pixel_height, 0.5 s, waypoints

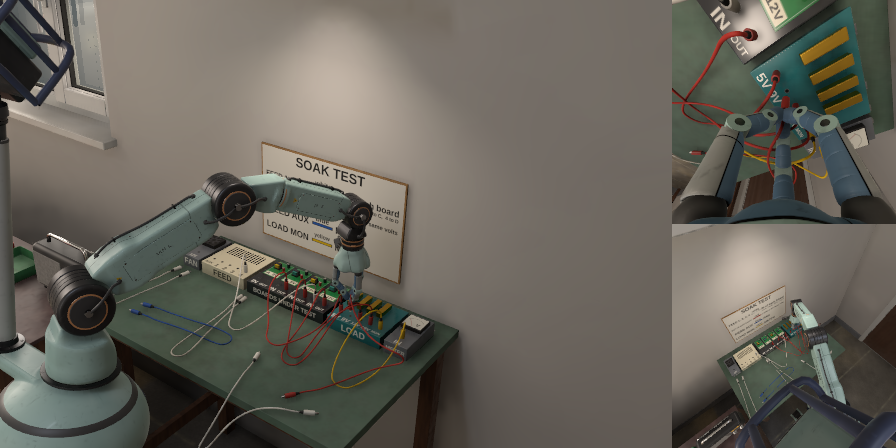R 71 1019 1609, 1 100 0, 100 -1 -10, 0, tips 0 -8 146, 5 3 145, -10 5 148. Base. Camera 1131, 1 45 89, 100 -3 0

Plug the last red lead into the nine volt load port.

R350295110500500500499t500502499i500500500m505498498 B500500500
